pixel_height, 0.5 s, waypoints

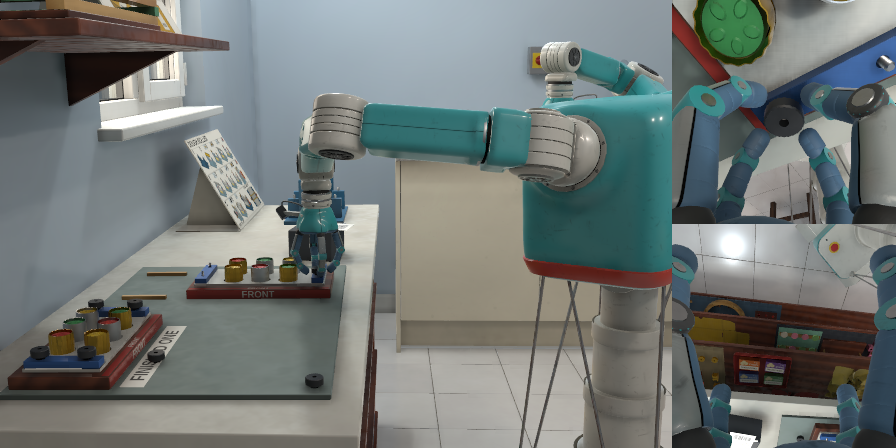R 502 199 1747, 0 100 0, -66 0 -75, 126, tips 0 -73 123, 72 0 123, 0 72 123, -72 0 123. L -44 394 1504, 0 100 0, -21 0 98, 35, tips 0 24 123, 24 0 123, 0 -24 123, -25 0 124. Base. Camera 457, 0 20 98, 100 2 0

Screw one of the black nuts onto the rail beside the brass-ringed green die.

R556152257 L317266063500367500501t500500500i500500500m500499501r500500500 B500500500
